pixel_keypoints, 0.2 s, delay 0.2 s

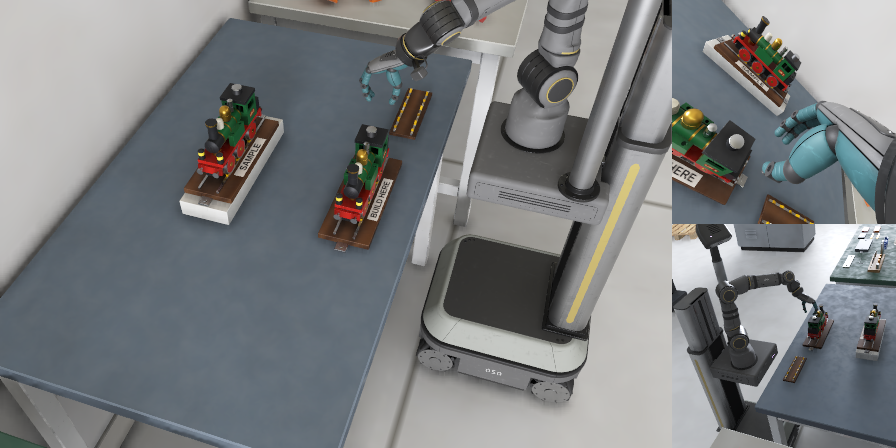R 92 -259 1389, 1 68 73, -91 -30 30, 34, tips 12 15 104, 21 62 106, 5 62 105. Base. Camera 1061, -1 -68 -74

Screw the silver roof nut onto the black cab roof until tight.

R556207509567290508539280509t500500500i500501500m500500500
